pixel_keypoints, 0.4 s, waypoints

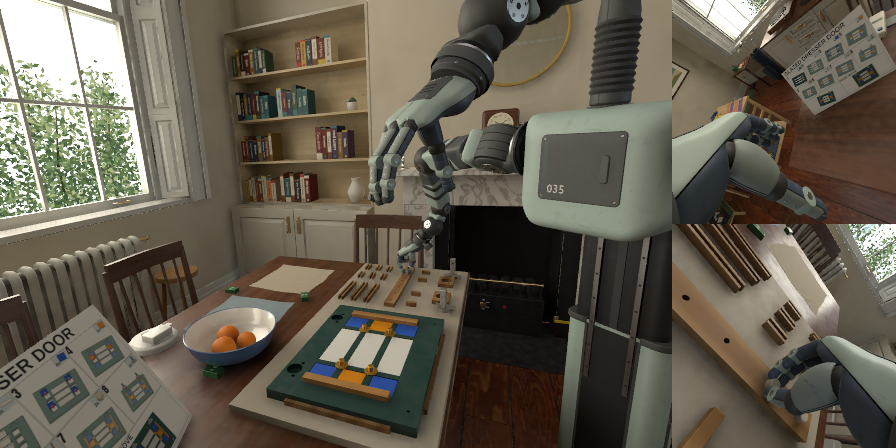R 270 177 1351, 6 97 23, -91 -4 40, 7, tips 13 28 104, 20 47 105, 5 49 106, -8 34 53. L 87 -40 394, 6 97 23, 90 -15 42, 81, tips 13 10 103, 18 -89 104, 3 -89 105, -11 -90 102. Base. Camera 539, -6 -97 -23

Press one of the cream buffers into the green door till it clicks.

R566516469569562472564562467t501508498i499496499m500495498r500500497 L576274499611438500539453500 B500500500
